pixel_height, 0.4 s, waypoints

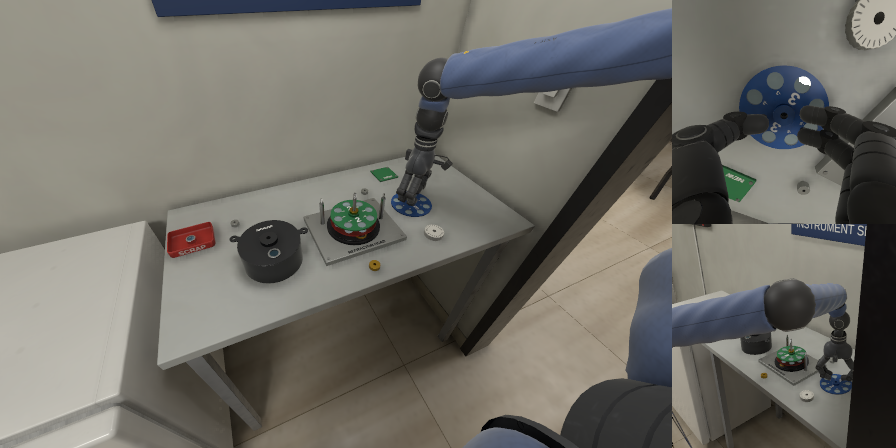R 252 538 712, 1 100 0, -62 0 -79, 35, tips 0 -30 159, 15 28 160, -15 28 160. Base. Head -13 43. Camera 569, 0 68 73, 100 0 0

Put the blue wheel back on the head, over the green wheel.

R411202005500500500498t500500500i500500500m500499500 B500501500
